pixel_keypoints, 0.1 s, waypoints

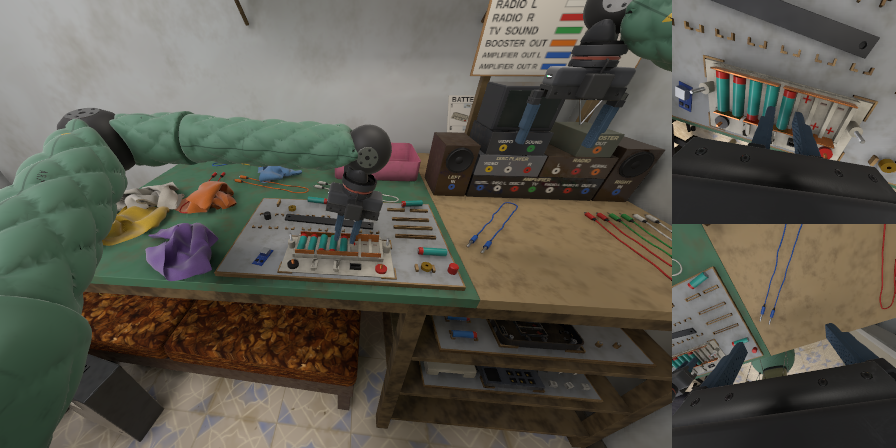R 436 -170 492, 0 82 57, 98 12 -17, 110. L 21 29 579, -18 80 58, 98 20 3, 25. Base. Camera 1232, 0 -82 -57

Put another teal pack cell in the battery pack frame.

R752266499681369500754375500 L523439476521511482500505481 B500500500
